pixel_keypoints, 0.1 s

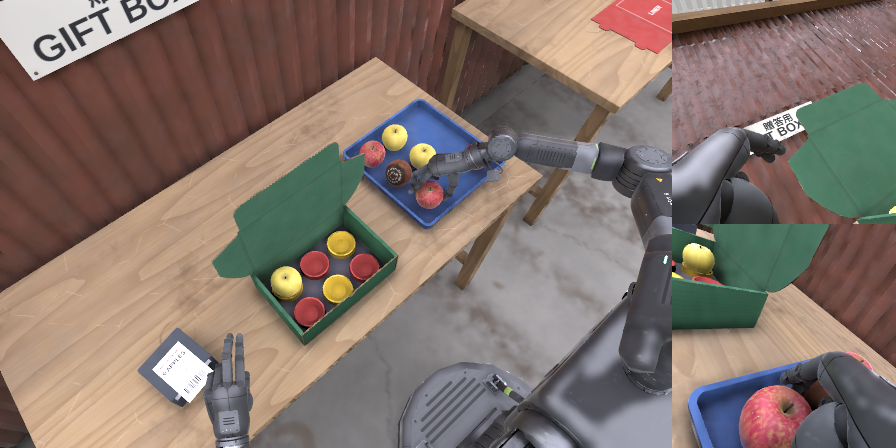R 255 -85 1212, -23 65 73, -96 -26 -8, 73, tips 15 5 125, 23 98 127, 6 87 125, -10 40 65, -21 39 59. L -187 264 878, -9 -60 79, 6 79 61, 96, tips 15 12 123, 24 -105 124, 6 -106 125, -10 -40 67, -21 -39 60. Camera 1855, -2 -51 -86

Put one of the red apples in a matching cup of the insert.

R611402500606457499579446500t500510500i500498500m500492499r500500496l501500496 L399785500t500500500i499500500r500500500l500500500
